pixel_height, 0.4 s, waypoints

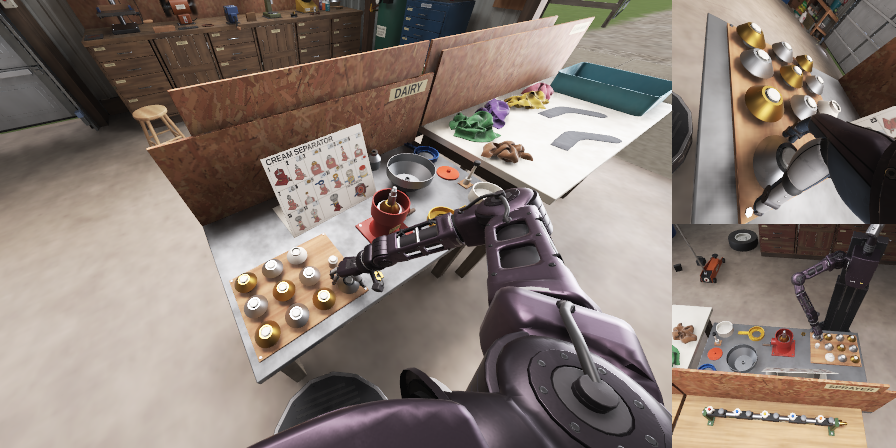R 39 657 309, 9 100 -2, -97 9 20, 81, tips 13 -8 104, 20 87 105, 5 86 105, -8 34 56, -18 33 50. Base. Head -18 50. Camera 678, 0 77 64, 100 0 0

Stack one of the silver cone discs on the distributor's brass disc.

R348282015501500500500t500500500i500500500m500500500r500500500l500500499
